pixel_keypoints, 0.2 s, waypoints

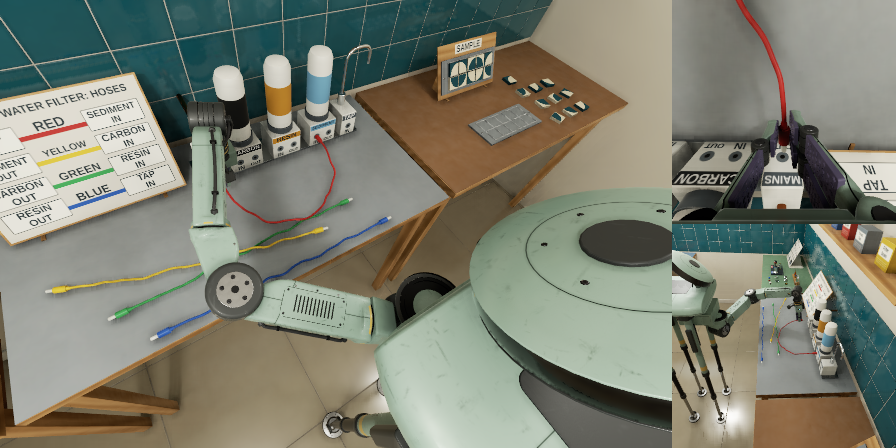R -315 -116 860, -20 41 89, -83 41 -38, 14. Base. Camera 1616, 11 -54 -83

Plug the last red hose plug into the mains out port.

R380400527389436521383440527
